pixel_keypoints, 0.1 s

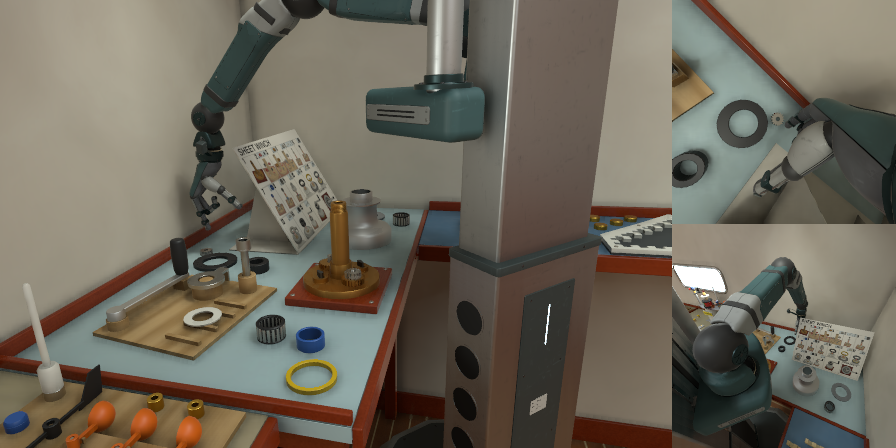R -283 -21 1126, 55 83 11, -79 47 39, 66, tips 15 -9 124, 15 100 125, 6 43 74. Base. Camera 408, -4 -95 -30

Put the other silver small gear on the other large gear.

R350424477388478498368496484t500514501i500488500m500500500 B500500500
